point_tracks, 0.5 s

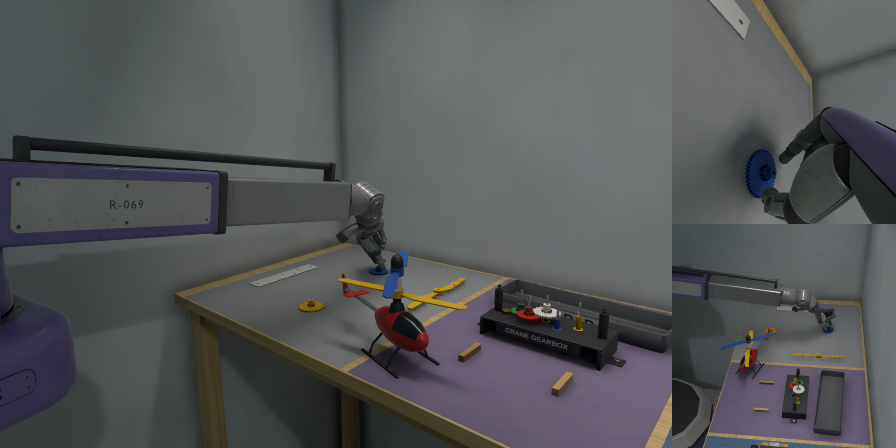R 110 98 1250, 45 83 33, -31 -20 93, 13, tips 15 25 122, 15 71 123, 7 36 87, -8 32 78, -18 32 70. Base. Camera 399, -3 -98 -22
0: (357.3, 222.3, 1.211)
1: (380.0, 262.6, 1.235)
2: (375.0, 259.1, 1.266)
3: (0.015, 0.025, 0.122)
4: (0.015, 0.071, 0.123)
5: (0.007, 0.036, 0.087)
6: (-0.008, 0.032, 0.078)
7: (-0.018, 0.032, 0.070)
base: (0.000, 0.000, 0.000)

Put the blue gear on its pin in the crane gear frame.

0: (357.3, 225.7, 1.213)
1: (379.3, 265.3, 1.241)
2: (375.7, 262.8, 1.263)
3: (0.016, 0.033, 0.122)
4: (0.015, 0.067, 0.123)
6: (-0.008, 0.031, 0.078)
